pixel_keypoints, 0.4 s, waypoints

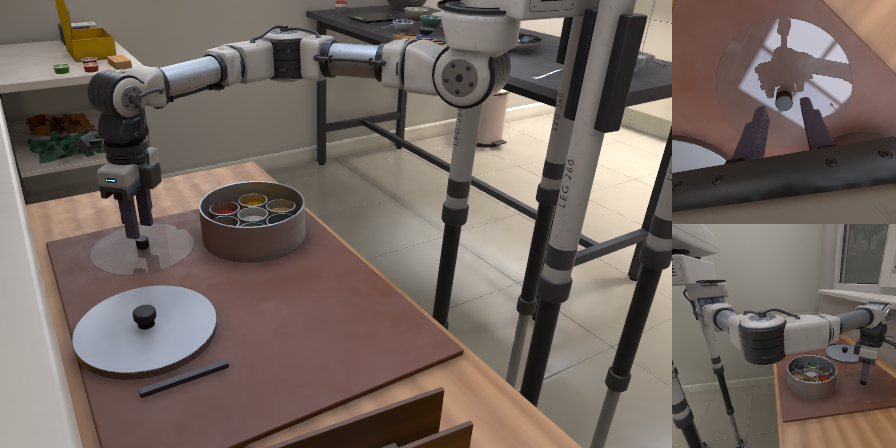R -331 1 993, -1 88 48, 20 -46 86, 36. Base. Camera 534, 1 -88 -48

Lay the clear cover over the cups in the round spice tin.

R296424514299533514314508513
